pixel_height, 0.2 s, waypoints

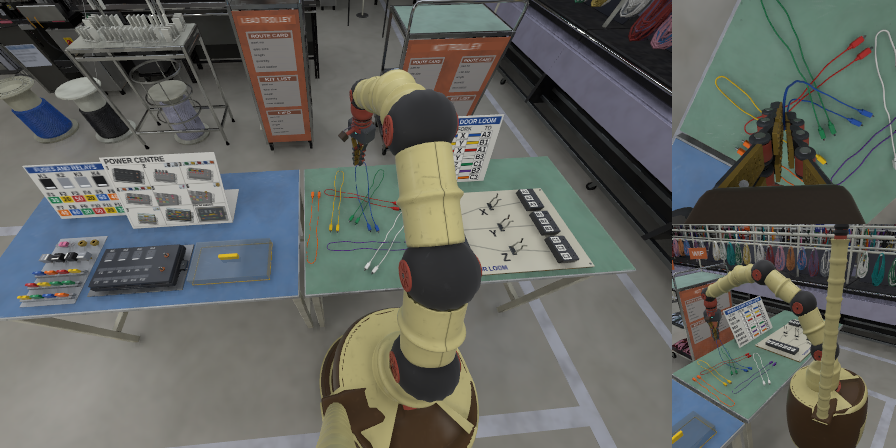R 95 680 732, 4 100 6, 64 2 -77, 2. Base. Head -13 57. Camera 895, 0 84 54, 100 0 0

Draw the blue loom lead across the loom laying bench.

R363153286500477498498 B500500500
